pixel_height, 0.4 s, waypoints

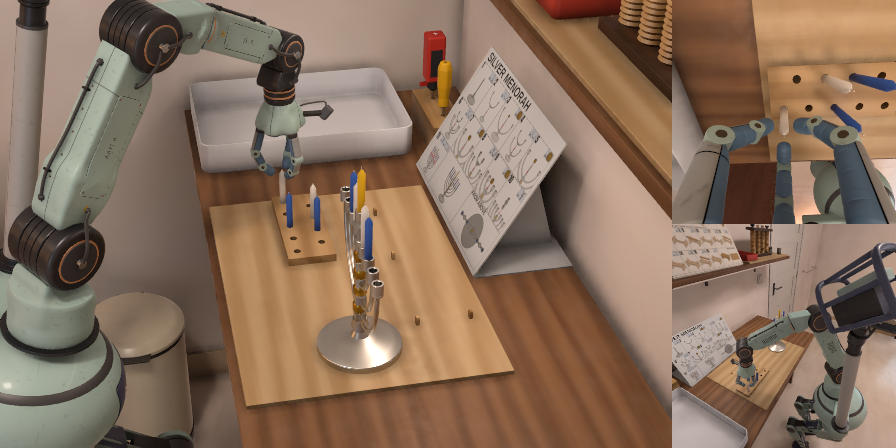R -109 1097 1898, 0 100 -1, -36 -1 -93, 26, tips 0 -22 146, 18 10 146, -18 10 146. Base. Camera 1201, 0 54 84, 100 0 0

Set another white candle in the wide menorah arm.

R281179076500500500499t500500500i500500500m500500500 B500501500
